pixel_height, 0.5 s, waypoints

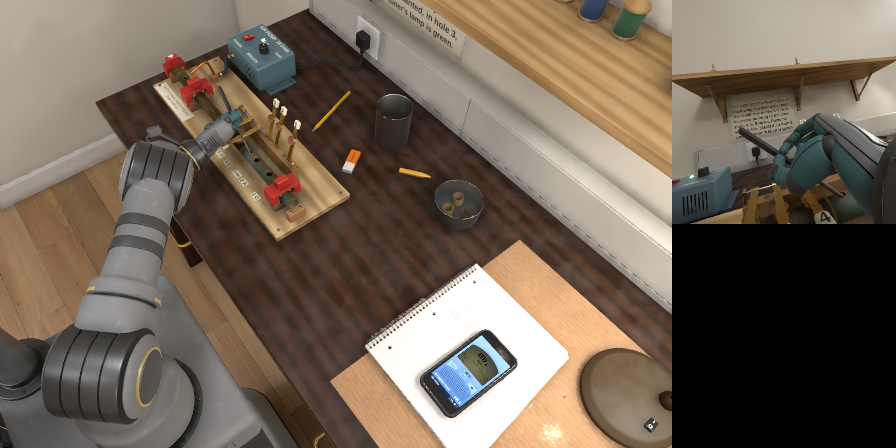R -216 779 803, 23 28 93, 86 -51 -6, 0, tips 16 30 91, 16 45 92, 5 38 52. Base. Camera 884, 0 83 56, 100 0 0

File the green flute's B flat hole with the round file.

R231105124508525497501t502514492i504485489m500500501 B500500500
